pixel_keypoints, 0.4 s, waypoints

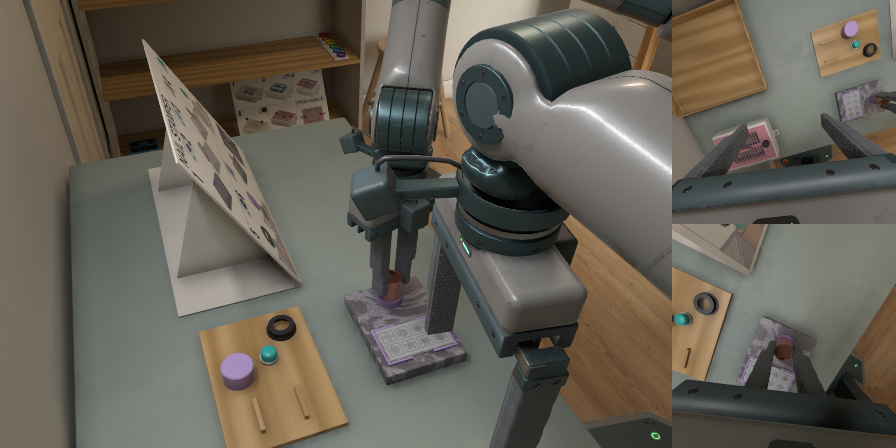R 80 80 852, 0 78 63, 81 -37 46, 31. L 106 129 473, 0 78 63, -19 -62 76, 128. Camera 658, 0 -78 -63

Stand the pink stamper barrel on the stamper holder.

R559484501534597495572566506 L655577500
